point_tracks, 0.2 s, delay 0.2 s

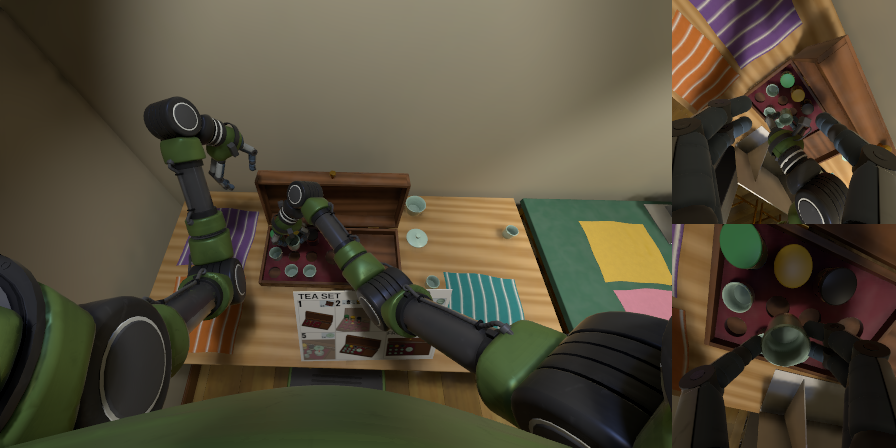R -147 56 903, 0 49 87, 91 -36 20, 38, tips 0 -28 145, 12 27 146, -12 28 146. L -263 -135 734, 0 49 87, 68 -64 36, 63, tips 0 41 146, 12 -39 146, -12 -40 146. Base. Head 3 60. Camera 963, 0 -49 -87
0: (285.6, 222.0, 0.799)
1: (283.3, 242.8, 0.898)
2: (299.5, 236.4, 0.909)
3: (0.000, -0.028, 0.145)
4: (0.012, 0.027, 0.146)
5: (-0.012, 0.028, 0.146)
10: (222.9, 140.5, 0.630)
11: (251.1, 165.2, 0.749)
12: (226.5, 182.6, 0.719)
13: (0.000, 0.041, 0.146)
14: (0.012, -0.039, 0.146)
15: (-0.012, -0.040, 0.146)
base: (0.000, 0.000, 0.000)
head: (0.051, 1.051)

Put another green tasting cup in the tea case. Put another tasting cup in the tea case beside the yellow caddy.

0: (282.8, 232.4, 0.848)
1: (283.1, 250.6, 0.947)
2: (294.2, 245.4, 0.957)
3: (0.000, -0.020, 0.143)
4: (0.012, 0.021, 0.145)
5: (-0.012, 0.020, 0.144)
10: (223.0, 140.5, 0.630)
11: (251.3, 165.2, 0.749)
12: (226.5, 182.6, 0.719)
14: (0.012, -0.040, 0.146)
head: (0.052, 1.050)
